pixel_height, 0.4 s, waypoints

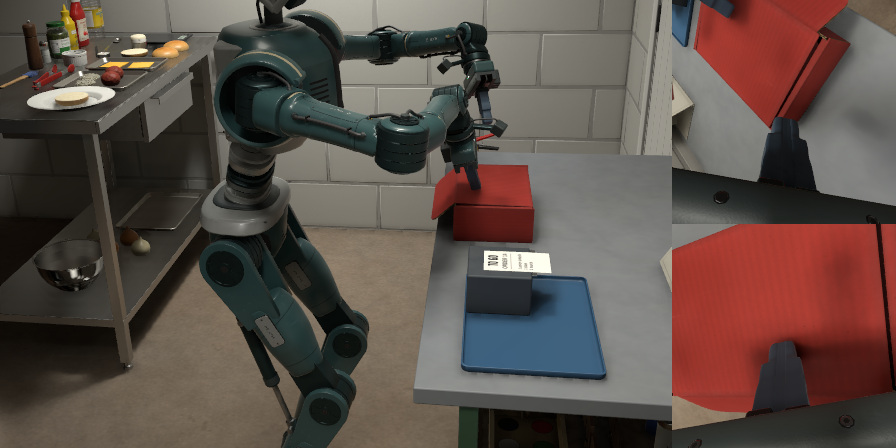R 269 661 1661, 31 93 22, -10 26 -96, 0. L 326 586 1870, 11 79 -60, -10 61 79, 0. Base. Camera 757, -2 41 91, 100 4 0

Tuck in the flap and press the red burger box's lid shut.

R474185089500500501501 L489116175514501495500 B500500500
